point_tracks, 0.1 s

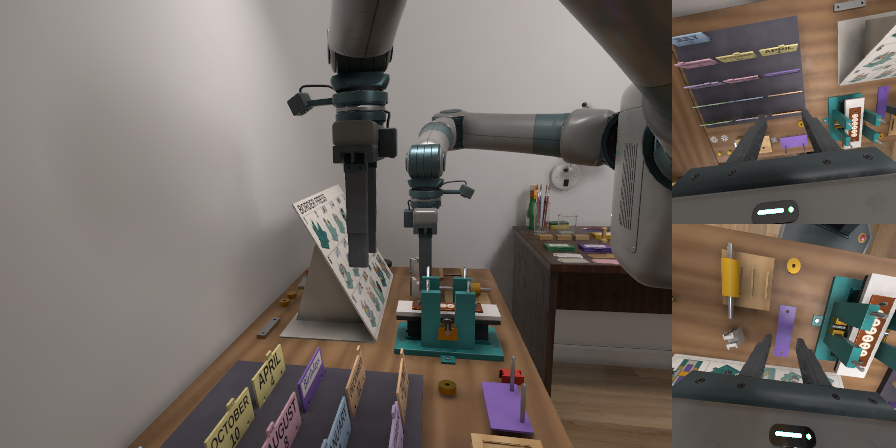R 194 126 926, 3 98 18, -21 18 -96, 46. L 36 35 570, 3 98 18, 22 -18 96, 65. Camera 363, -3 -98 -17
0: (424.6, 226.6, 0.905)
1: (424.6, 276.4, 0.957)
2: (424.3, 285.8, 0.894)
10: (360.5, 158.5, 0.549)
11: (366.9, 242.2, 0.611)
12: (357.0, 257.5, 0.529)

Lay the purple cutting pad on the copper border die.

0: (424.7, 239.0, 0.910)
1: (424.5, 287.9, 0.962)
2: (424.2, 298.0, 0.899)
10: (360.4, 158.8, 0.549)
11: (366.8, 242.4, 0.611)
12: (356.9, 257.7, 0.530)
